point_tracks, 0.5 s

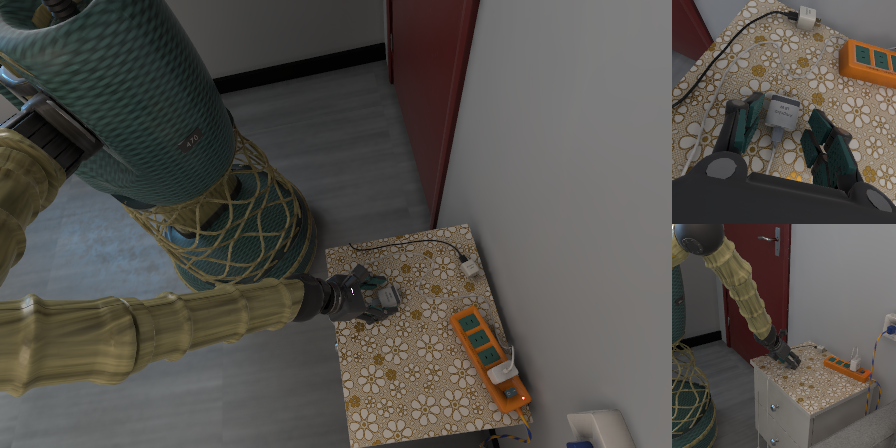R 96 164 864, 70 14 70, 30 83 -46, 60. Camera 891, -14 -45 -88
0: (341.2, 296.8, 0.780)
1: (372.3, 280.7, 0.883)
2: (385.0, 314.2, 0.846)

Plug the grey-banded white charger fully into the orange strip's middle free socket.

0: (345.3, 296.9, 0.789)
1: (375.8, 281.0, 0.892)
2: (388.5, 314.0, 0.855)
